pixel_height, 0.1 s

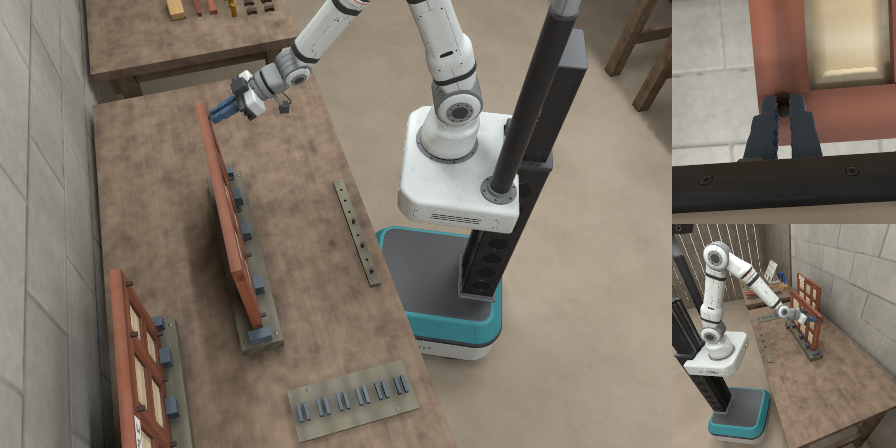R -295 1022 1023, -85 46 -24, 27 0 -96, 9. Base. Camera 1334, 0 82 57, 100 0 0

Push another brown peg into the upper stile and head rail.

R217114312499500503491
